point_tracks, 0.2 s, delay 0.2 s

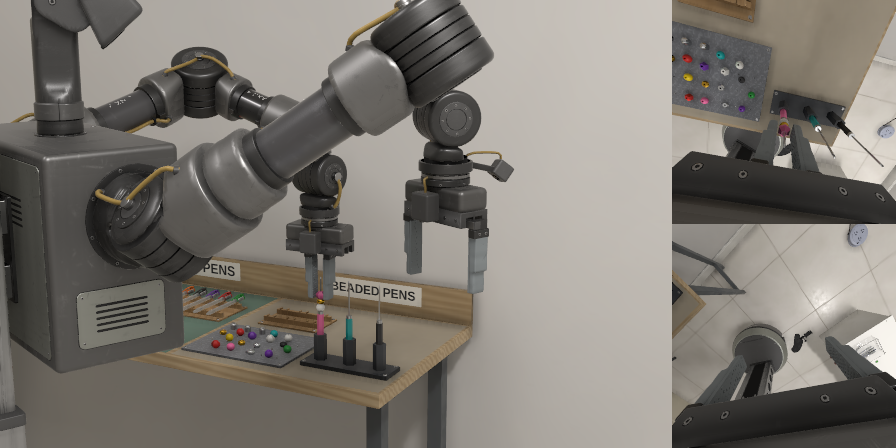R 142 66 1390, 1 98 21, 59 17 -79, 110. L -27 118 1842, 1 98 21, 88 9 -46, 19. Camera 640, -1 -98 -21
0: (444.3, 183.3, 1.365)
1: (411.1, 263.1, 1.442)
2: (477.2, 283.3, 1.339)
10: (318.7, 223.2, 1.816)
11: (329.6, 291.7, 1.833)
12: (309.8, 288.9, 1.851)

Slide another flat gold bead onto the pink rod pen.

10: (318.1, 214.7, 1.813)
11: (331.4, 283.7, 1.827)
12: (306.9, 280.4, 1.850)
